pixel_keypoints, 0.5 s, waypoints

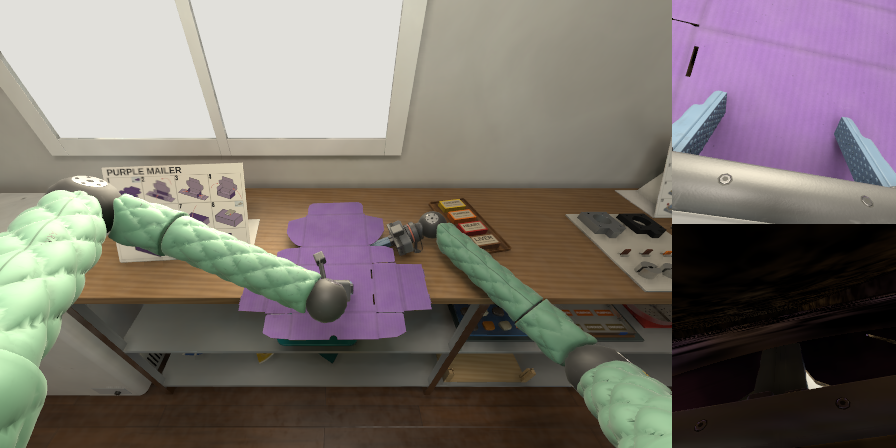R 121 80 888, -92 37 12, 16 64 -75, 0. L -21 172 761, -1 6 100, 100 1 1, 100. Base. Head 0 40. Camera 1480, 0 -76 -65

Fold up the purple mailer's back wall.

R569515499 L491606546 B500500500 E501500
